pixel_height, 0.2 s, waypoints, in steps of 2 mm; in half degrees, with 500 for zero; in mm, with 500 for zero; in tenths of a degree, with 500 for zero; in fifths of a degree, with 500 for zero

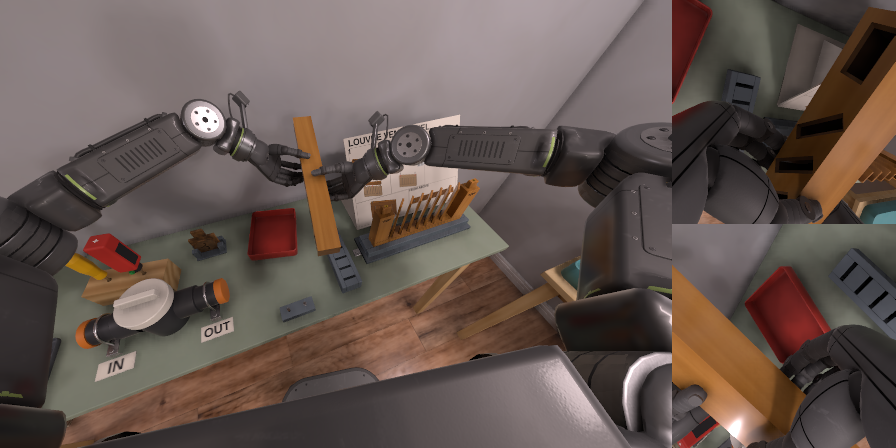R -41 327 374, -98 1 -21, -6 94 34, 50, tips 13 7 105, 18 70 105, 3 70 105, -11 71 102, -22 69 93. L -68 312 412, 99 11 -8, 7 -94 -32, 29, tips 18 -18 104, 21 -60 106, 4 -59 105, -10 -59 102, -23 -54 91. Base. Head -10 52. Camera 1432, 0 79 61, 100 0 0

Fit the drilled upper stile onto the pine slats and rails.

R316180552500500500496t500503500i500497500m500497500r500497500l499503499 L304163560500500500485t501456477i495529489m500514495r500506499l500501500
